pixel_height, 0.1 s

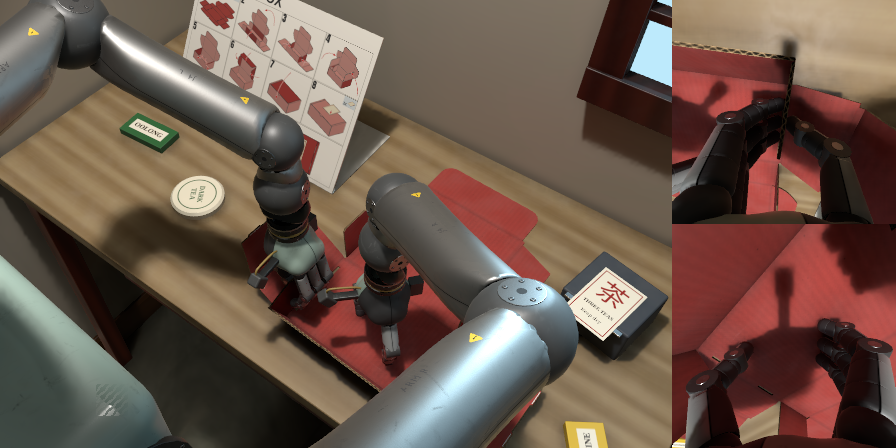R 61 970 560, 0 100 1, -20 -1 98, 75, tips 0 -46 145, 23 46 147, 0 47 146, -23 46 147. L -68 945 625, 6 100 -5, -79 7 61, 1, tips 0 10 145, 23 -8 146, 0 -9 147, -23 -10 147. Base. Camera 990, -1 78 63, 100 1 0

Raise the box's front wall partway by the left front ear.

R379337004502499500485t500504501i500496501m500500500r500500500 L299287044500500500502t500501500i500498500m500498500r500498500 B500500500
